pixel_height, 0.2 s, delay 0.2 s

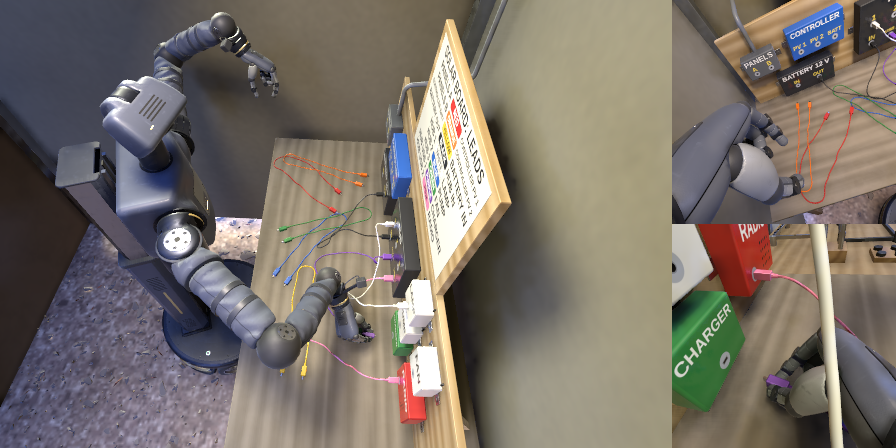R 151 1094 334, 65 75 -6, -10 0 -99, 1, tips 19 35 125, 16 56 126, 6 46 62, -10 43 56, -22 42 50. L -198 755 1024, 2 97 -26, -100 1 -6, 24, tips 16 -20 125, 15 -74 126, 6 -43 74, -10 -40 66, -22 -39 59. Base. Camera 1116, 4 83 56, 100 -5 0

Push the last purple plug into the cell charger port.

R366335013500500500499t500513496i503487495m500500500r500500500l501500500 L265092361500500500501t500500500i500500500m500500500r500500500l500500500 B500500500
